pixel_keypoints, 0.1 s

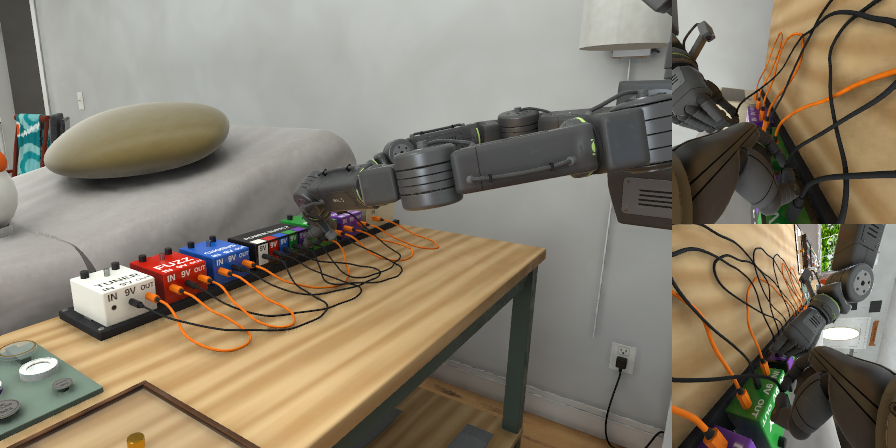R 11 -28 1222, -51 65 57, -61 20 -77, 0, tips 14 31 90, 16 46 92, 5 37 56, -8 35 50, -18 34 45. L -57 49 1155, -48 68 55, -61 20 -77, 0, tips 17 -30 91, 16 -46 91, 6 -38 54, -8 -36 48, -18 -34 44. Base. Camera 1135, -1 -97 -25

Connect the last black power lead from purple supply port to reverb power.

R529432501505482501500484501t500503498i500496498m500500500r500500500l500500500 L500476498472532495479528500t498495498i500505499m500500500r500500500l500500500 B500500500
